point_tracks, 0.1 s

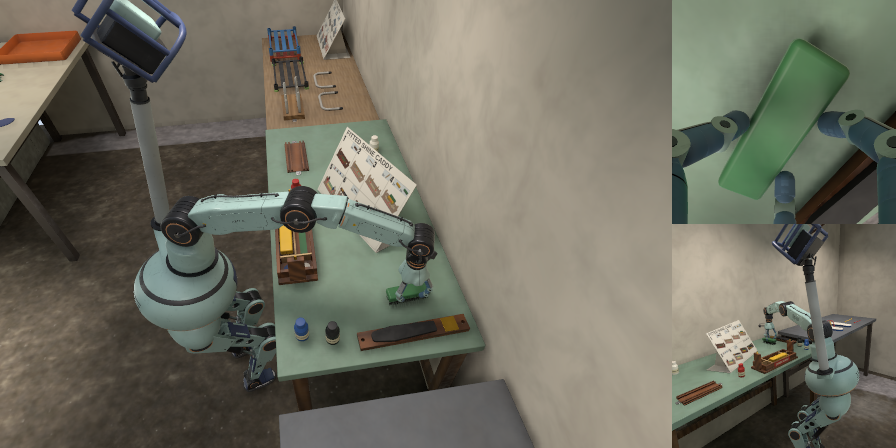R 241 219 1285, 1 69 73, 21 71 -67, 60, tips 0 -39 147, 33 19 147, -32 20 147. Base. Camera 1139, -1 -69 -73
0: (413.8, 267.7, 1.198)
1: (404.7, 280.1, 1.312)
2: (413.0, 300.3, 1.258)
3: (0.000, -0.039, 0.147)
4: (0.033, 0.019, 0.147)
5: (-0.032, 0.020, 0.147)
base: (0.000, 0.000, 0.000)

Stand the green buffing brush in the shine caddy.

0: (413.8, 267.7, 1.197)
1: (404.9, 280.4, 1.310)
2: (412.8, 299.8, 1.259)
3: (0.000, -0.035, 0.146)
4: (0.031, 0.018, 0.146)
5: (-0.031, 0.017, 0.146)
